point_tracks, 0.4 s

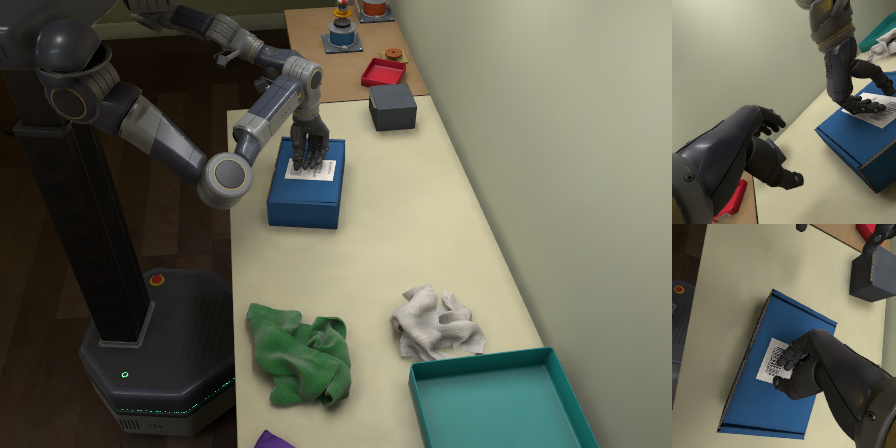R -87 -143 1503, -16 95 26, 27 -21 94, 16, tips 15 32 125, 21 62 126, 4 63 126, -13 63 122, -27 64 109. L -93 -328 1598, 47 74 48, -82 17 54, 80, tips 15 1 124, 21 -94 126, 4 -94 125, -12 -95 122, -28 -95 107. Base. Camera 1034, 0 -72 -69
0: (305.7, 111.5, 1.471)
1: (295.6, 163.3, 1.486)
2: (300.7, 161.4, 1.520)
3: (0.015, 0.032, 0.125)
4: (0.021, 0.062, 0.126)
5: (0.004, 0.063, 0.126)
6: (-0.013, 0.063, 0.122)
7: (-0.027, 0.064, 0.109)
10: (273.0, 50.4, 1.540)
11: (282.3, 97.5, 1.625)
12: (313.9, 86.3, 1.571)
13: (0.015, 0.001, 0.124)
14: (0.021, -0.094, 0.126)
15: (0.004, -0.094, 0.125)
16: (-0.012, -0.095, 0.122)
17: (-0.028, -0.095, 0.107)
base: (0.000, 0.000, 0.000)

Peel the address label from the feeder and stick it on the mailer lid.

0: (296.4, 113.2, 1.477)
1: (286.4, 164.8, 1.491)
2: (291.5, 162.9, 1.524)
4: (0.021, 0.063, 0.125)
7: (-0.027, 0.065, 0.109)
10: (272.5, 50.1, 1.540)
11: (281.9, 97.2, 1.625)
12: (313.4, 86.0, 1.570)
14: (0.021, -0.094, 0.125)
16: (-0.012, -0.095, 0.121)
17: (-0.028, -0.096, 0.107)
